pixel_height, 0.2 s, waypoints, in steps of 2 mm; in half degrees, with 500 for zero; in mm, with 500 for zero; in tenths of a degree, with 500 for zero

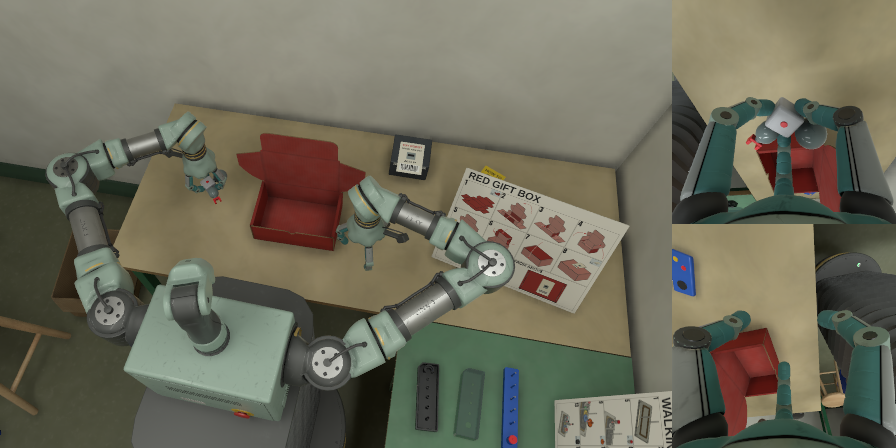R 76 1189 583, 0 100 0, -79 0 -61, 84, tips 0 -50 147, 44 25 147, -43 25 146. L -360 1257 816, 0 100 1, -23 -1 97, 32, tips 0 23 146, 17 -10 145, -25 -14 146. Base. Camera 2163, 0 88 48, 100 0 0

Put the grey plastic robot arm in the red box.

R363246487501500501500t500500500i500500500m500500500 L240194453499492500486t500485493i484510492m518514491 B500500500
